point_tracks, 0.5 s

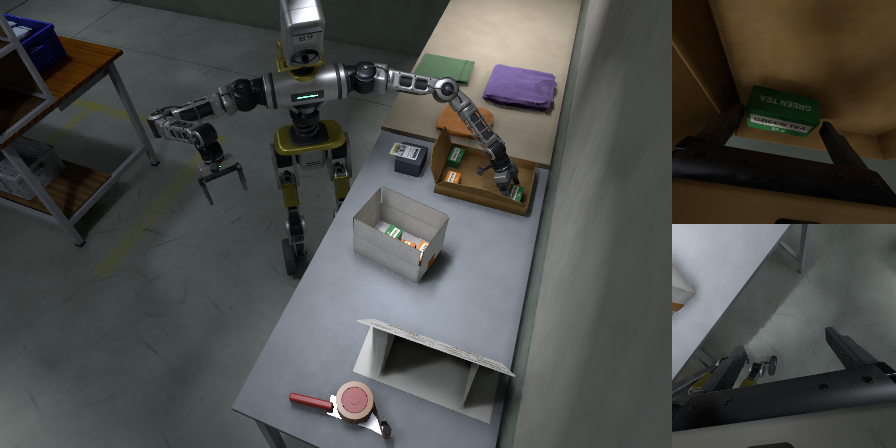R -356 -100 1524, 21 82 54, -86 42 -29, 110. L 699 -129 1833, 51 71 49, 45 -70 55, 105. Base. Camera 1411, -4 -63 -77
0: (213.9, 160.1, 1.460)
1: (244.9, 184.9, 1.544)
2: (208.1, 200.5, 1.505)
10: (501.8, 166.9, 1.774)
11: (515.6, 179.8, 1.868)
12: (508.1, 201.0, 1.798)
base: (0.000, 0.000, 0.000)

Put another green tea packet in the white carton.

10: (503.2, 170.3, 1.783)
11: (516.1, 185.3, 1.869)
12: (510.2, 201.8, 1.814)
